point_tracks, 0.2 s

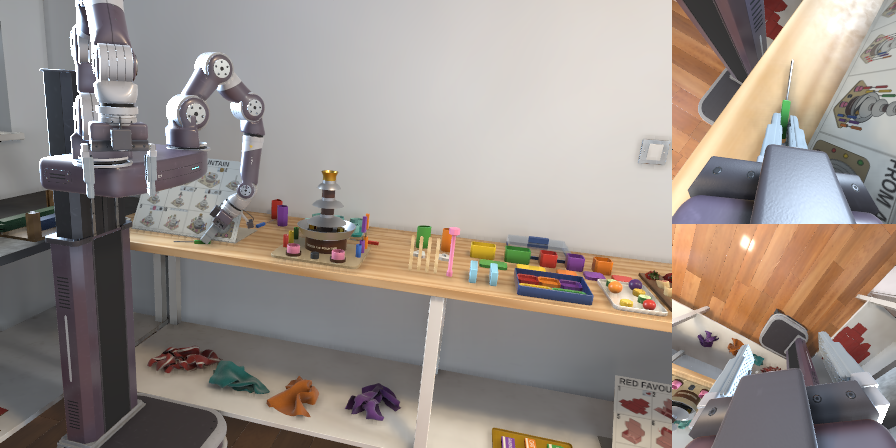R -400 -65 948, -6 96 26, -87 8 -48, 94. L -446 50 1751, -65 75 12, -11 -25 96, 11. Base. Camera 1337, 6 -97 -25
0: (117.0, 122.8, 0.917)
1: (152.5, 186.8, 0.976)
2: (86.6, 189.6, 0.921)
10: (227.1, 211.2, 1.737)
11: (205.9, 236.2, 1.766)
12: (204.7, 238.7, 1.736)
base: (0.000, 0.000, 0.000)

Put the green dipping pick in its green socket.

0: (117.0, 122.8, 0.917)
1: (152.4, 186.8, 0.976)
2: (86.5, 189.6, 0.921)
10: (227.3, 207.8, 1.732)
11: (206.0, 232.9, 1.761)
12: (204.9, 235.2, 1.734)
